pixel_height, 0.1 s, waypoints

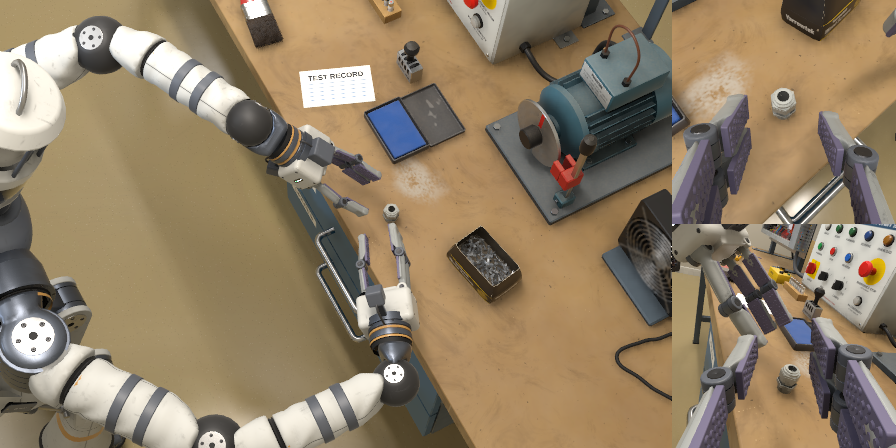R 86 1491 680, -7 11 99, 95 -30 10, 38. L 59 1525 787, 74 65 -16, -21 0 -98, 50. Camera 1601, 1 90 43, 100 -1 0

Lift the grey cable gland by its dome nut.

R379242109500500500500 L361191074500500499492
